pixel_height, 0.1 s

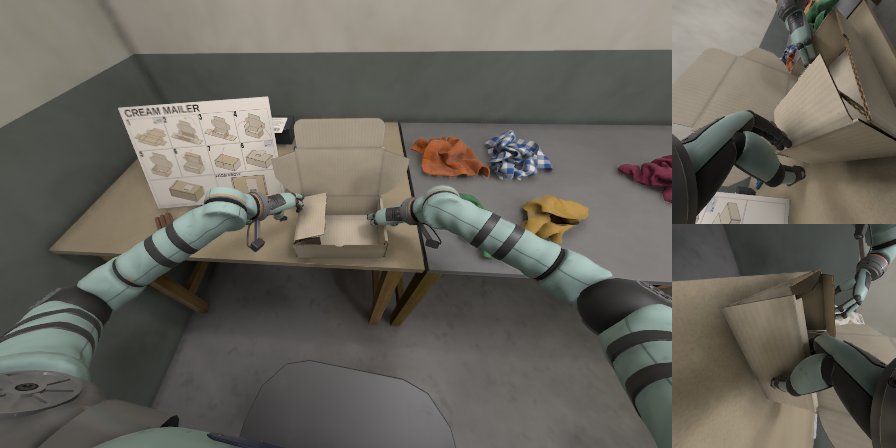R 119 512 397, 3 85 53, -100 0 5, 4, tips 12 35 104, 17 51 103, 4 53 102. L -132 463 394, 1 92 39, -80 24 -55, 31, tips 13 -16 105, 17 -56 104, 3 -63 106. Base. Head 10 44. Camera 553, -2 80 61, 100 3 0

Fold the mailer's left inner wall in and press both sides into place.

R379220040500499501496t505532481i500490496m500498499 L287208104498502501517t500500500i512467499m499500500 B500500500
